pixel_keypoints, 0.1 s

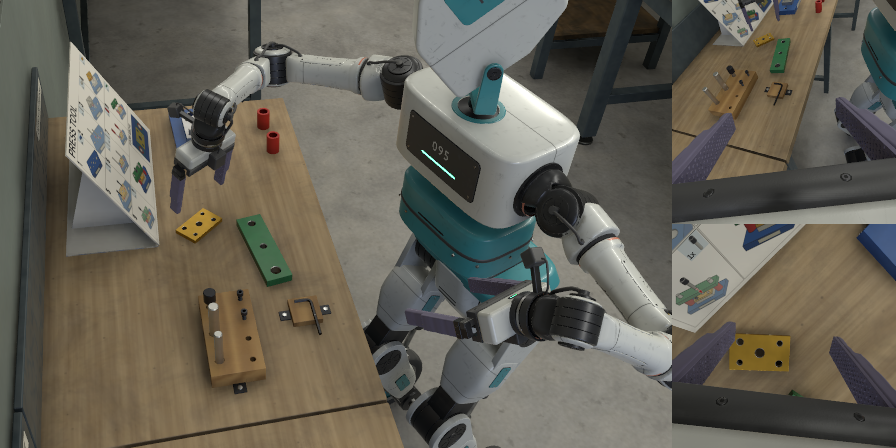R -303 -70 1759, -24 60 76, 63 -50 59, 120. L 174 122 1274, -56 -3 83, 79 -32 53, 128. Base. Camera 1220, 6 -73 -68

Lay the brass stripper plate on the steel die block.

R369416490340498487385446492 L662626500 B500500500
